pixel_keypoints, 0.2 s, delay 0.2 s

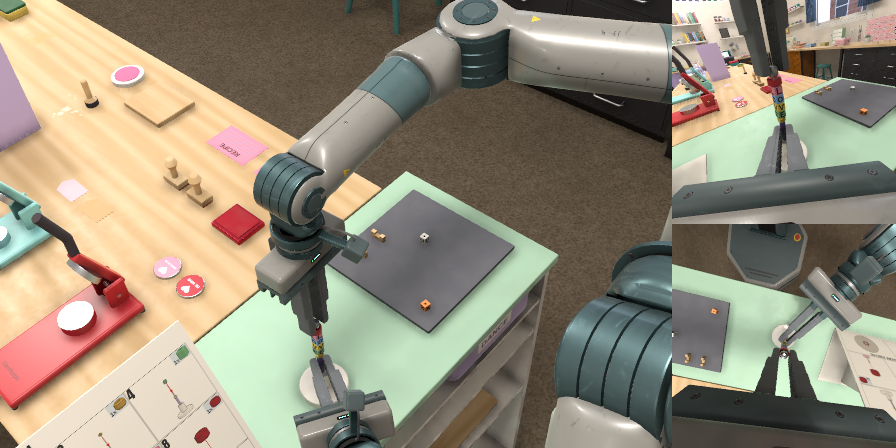R -32 137 1056, 8 69 72, -63 60 -50, 17. L -22 220 1133, -24 -40 89, 96 -25 14, 9. Base. Camera 1833, -8 -69 -72

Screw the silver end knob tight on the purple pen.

R467560500487637493467646507 L504784501491709500479715501 B500500500
